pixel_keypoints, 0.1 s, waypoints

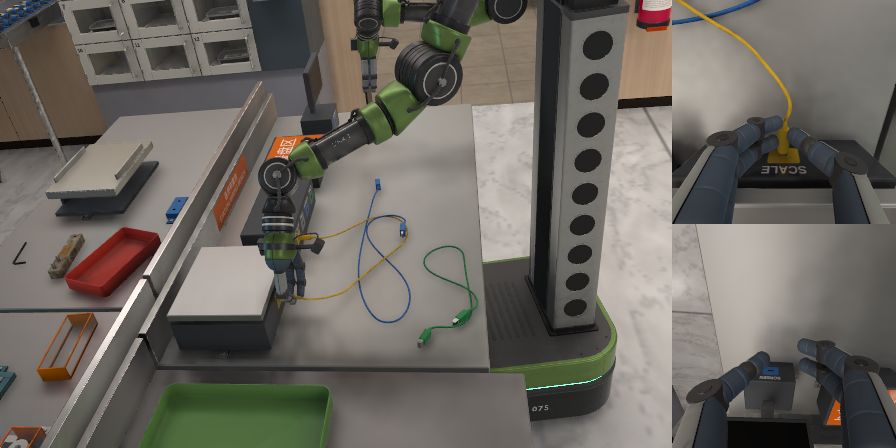R 93 -397 1830, 6 83 56, 2 56 -83, 29, tips 0 -24 145, 12 23 146, -12 23 146. L -85 139 1281, 17 82 55, -22 57 -79, 5, tips 0 11 144, 12 -10 146, -12 -11 146. Base. Camera 866, -14 -82 -56

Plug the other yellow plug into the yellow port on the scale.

R530228500531285500532295500t500500500i500500501m500500501 L442531500455607502457598498t500488495i500511495m500510496 B500500500
